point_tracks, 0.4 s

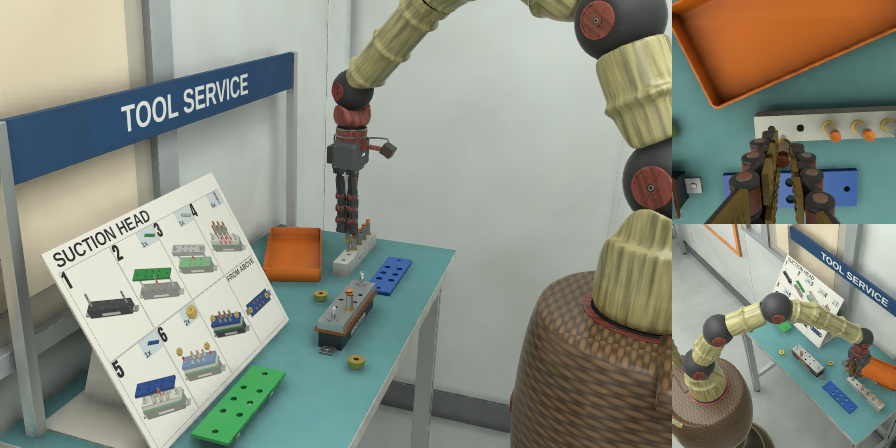R 27 -2 1482, -2 95 32, 34 -30 89, 9. Base. Camera 605, 3 -94 -34
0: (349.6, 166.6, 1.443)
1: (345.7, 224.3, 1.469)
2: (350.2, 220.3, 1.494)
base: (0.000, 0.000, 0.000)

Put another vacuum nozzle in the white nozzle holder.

0: (350.4, 168.4, 1.464)
1: (347.2, 224.5, 1.495)
2: (350.3, 221.6, 1.513)
